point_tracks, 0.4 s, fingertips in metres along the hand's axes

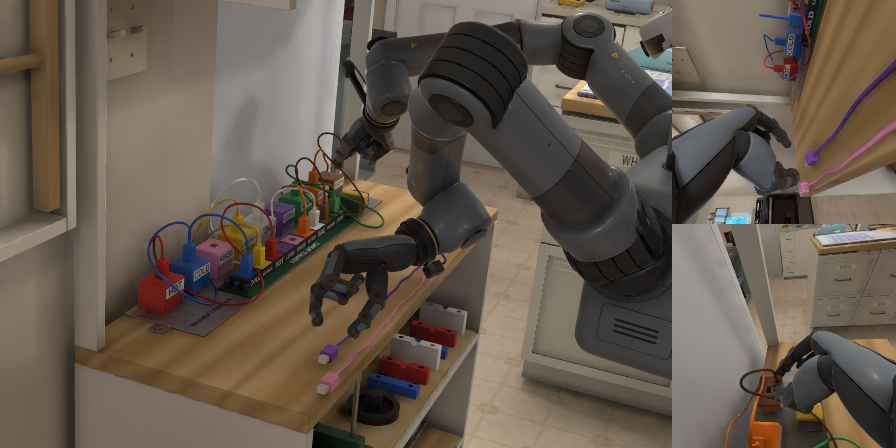R 16 -124 1852, -64 59 48, 57 -4 82, 3, tips 16 33 123, 25 59 125, 6 45 63, -14 43 56. L 2 122 1285, -33 82 -46, 93 35 -4, 18, tips 17 -22 123, 26 -70 125, 6 -44 75, -13 -40 67. Base. Camera 607, 8 -94 -34
0: (387.3, 114.0, 1.794)
1: (340.3, 156.0, 1.842)
2: (347.3, 156.1, 1.861)
3 thumb: (0.016, 0.033, 0.123)
4 index: (0.025, 0.059, 0.125)
5 middle: (0.006, 0.045, 0.063)
6 ring: (-0.014, 0.043, 0.056)
10: (366.3, 240.6, 1.339)
11: (350.2, 324.0, 1.284)
12: (322.3, 313.3, 1.285)
13 thumb: (0.017, -0.022, 0.123)
14 index: (0.026, -0.070, 0.125)
15 middle: (0.006, -0.044, 0.075)
16 ring: (-0.013, -0.040, 0.067)
base: (0.000, 0.000, 0.000)

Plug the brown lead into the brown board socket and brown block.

0: (387.3, 114.1, 1.794)
1: (340.7, 156.1, 1.844)
2: (346.8, 156.2, 1.860)
3 thumb: (0.018, 0.040, 0.121)
4 index: (0.025, 0.051, 0.122)
6 ring: (-0.013, 0.042, 0.057)
10: (366.2, 242.3, 1.340)
11: (350.0, 325.7, 1.284)
12: (322.4, 315.1, 1.286)
15 middle: (0.006, -0.044, 0.074)
